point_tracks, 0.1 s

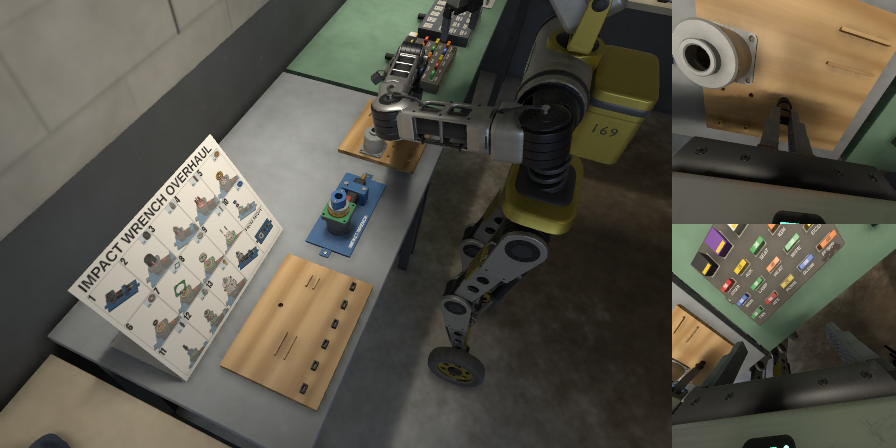R 376 -594 1383, 0 62 79, 81 -46 36, 110. L 191 -300 1307, 0 62 79, 39 -73 57, 12. Base. Camera 911, 0 -62 -79
0: (466.3, -10.0, 1.288)
1: (441.9, 36.5, 1.359)
2: (472.1, 23.7, 1.406)
10: (405.6, 84.3, 1.213)
11: (402.4, 116.5, 1.317)
12: (399.0, 123.1, 1.298)
base: (0.000, 0.000, 0.000)

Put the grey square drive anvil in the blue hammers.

0: (466.4, -10.1, 1.288)
1: (442.0, 36.4, 1.359)
2: (472.1, 23.6, 1.406)
10: (406.2, 80.8, 1.204)
11: (402.6, 114.0, 1.306)
12: (399.7, 119.5, 1.291)
